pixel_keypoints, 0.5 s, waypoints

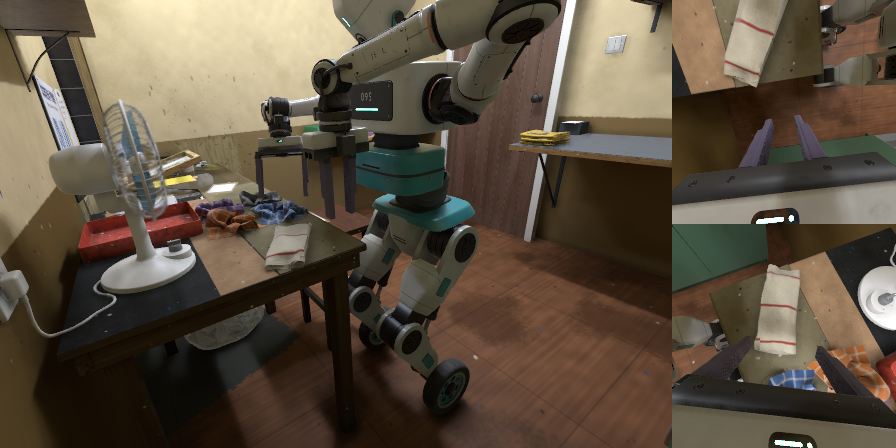R -156 -90 950, 6 100 -5, -100 6 2, 120. L 9 -31 687, 6 92 38, 84 -25 48, 40. Base. Camera 1134, -6 -92 -38

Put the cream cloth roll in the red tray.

R451413445477473443428478443 L500394500 B499500500
